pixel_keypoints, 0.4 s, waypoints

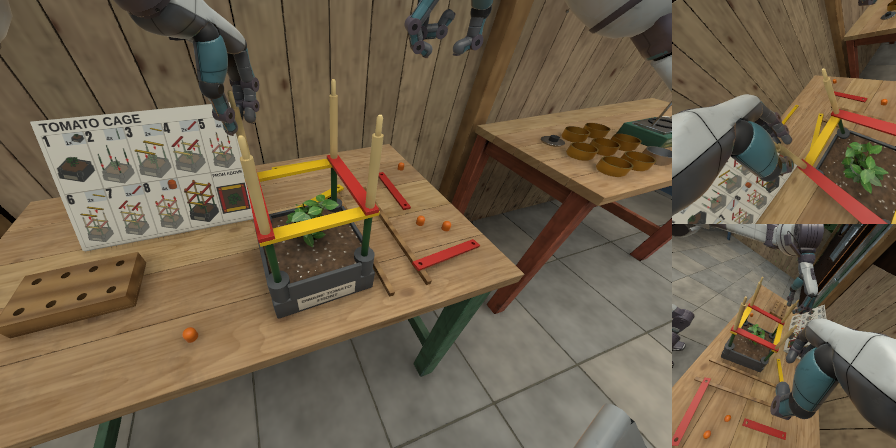R 182 -292 457, 0 73 68, -98 15 -16, 24, tips 24 28 133, 25 89 135, 9 55 92. L -162 -174 426, 1 72 70, -17 69 -71, 25, tips 21 -37 153, 34 -80 155, 9 -85 154. Base. Head -32 43. Camera 493, 0 -73 -68

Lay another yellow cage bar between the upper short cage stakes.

R625121500613248499592250501t500499500i500500499m500500500 L375202499392349489407329509t501506500i500494500m500496500 B500500500 E501500
